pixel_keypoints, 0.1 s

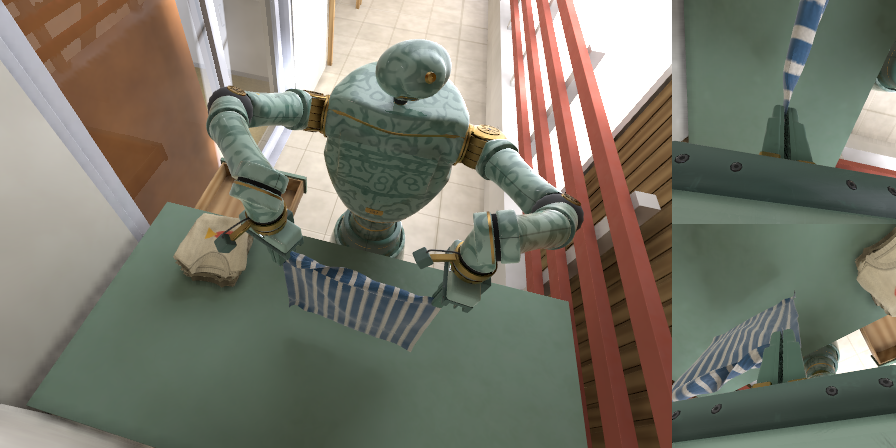R -115 66 717, 1 59 81, -80 -48 36, 2. L 198 145 684, -17 60 78, 25 -74 62, 3. Base. Camera 1811, 5 -57 -82

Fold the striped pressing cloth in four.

R432495500445551501439545498 L630564500602601503601620497 B500500500
